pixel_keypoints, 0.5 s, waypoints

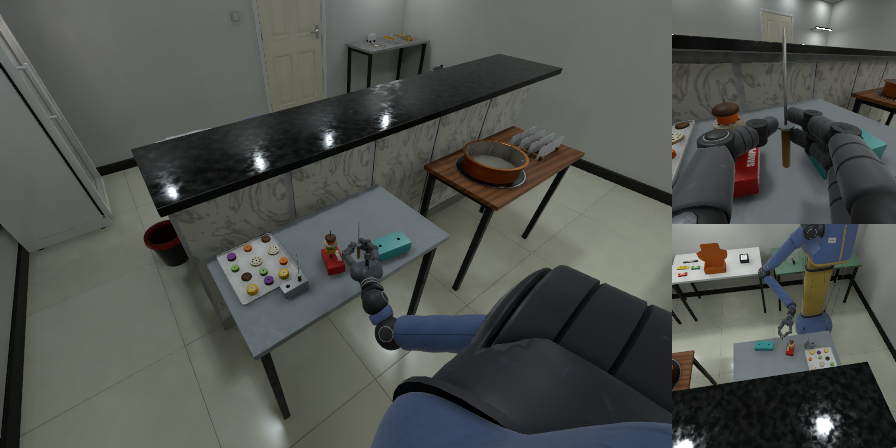R 83 80 1107, -12 -58 81, 99 -4 12, 11, tips 0 -19 176, 15 12 178, -15 18 177. Base. Head -38 42. Camera 955, 0 -74 -67

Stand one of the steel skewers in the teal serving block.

R567527577559496569565497567t500510496i500493497m500493498 B500500500
